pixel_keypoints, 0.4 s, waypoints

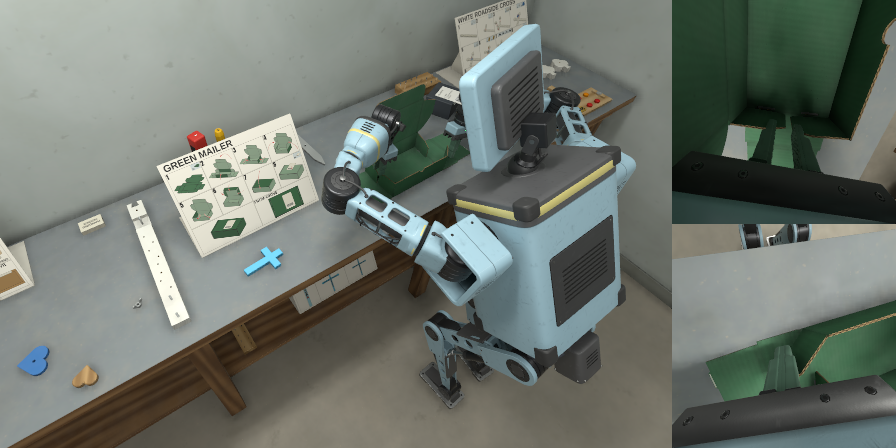R 414 -252 1496, -16 77 62, -80 26 -54, 0. L 145 -187 1404, -1 60 80, 48 70 -52, 22. Base. Camera 1053, 0 -62 -78

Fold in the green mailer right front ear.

R609353494599398495595399495 L543383514545430510536415514 B500500500
